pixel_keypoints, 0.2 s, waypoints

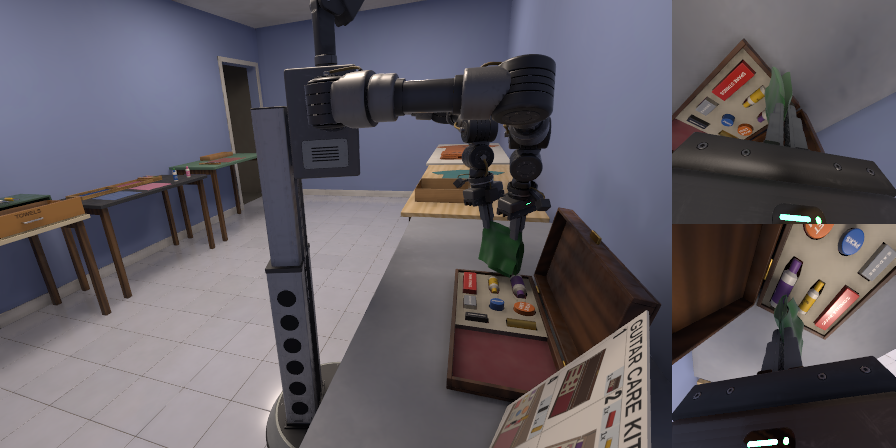R 503 29 961, 14 86 49, -92 30 -26, 3. L 467 -1 1055, 25 94 22, 92 -30 25, 4. Base. Camera 546, -6 -95 -32

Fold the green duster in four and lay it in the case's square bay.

R682456499680513497675515500 L644442498654495500646501498 B500500435
